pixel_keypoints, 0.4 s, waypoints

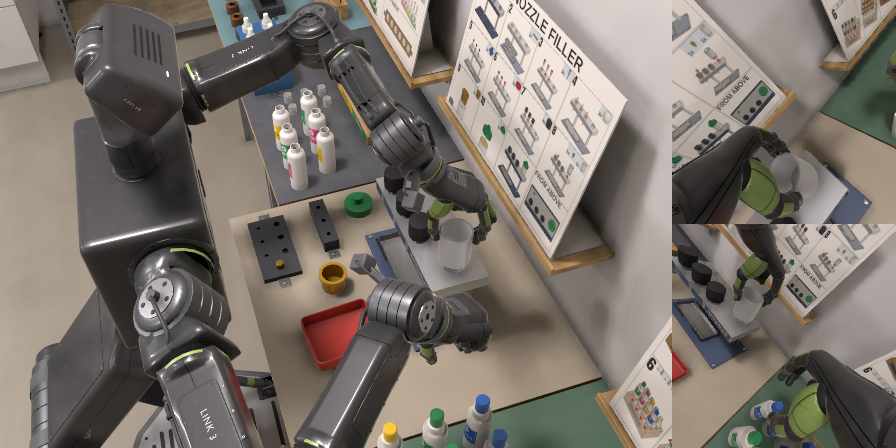R 162 175 1039, 5 67 74, 81 -46 37, 45, tips 15 17 124, 24 77 125, 7 77 125, -10 40 65, -21 39 59. L 200 16 1185, 3 67 75, -100 1 4, 49, tips 15 -12 124, 24 -76 126, 6 -76 125, -10 -40 59, -21 -40 53. Base. Camera 1151, -5 -67 -74

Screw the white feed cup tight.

R616605500592698499628660501t499500500i500500500m500501500r500500500l500500500 L626436500606502510633526490t500481497i499509499m500509498r500499497l500500499 B500501500
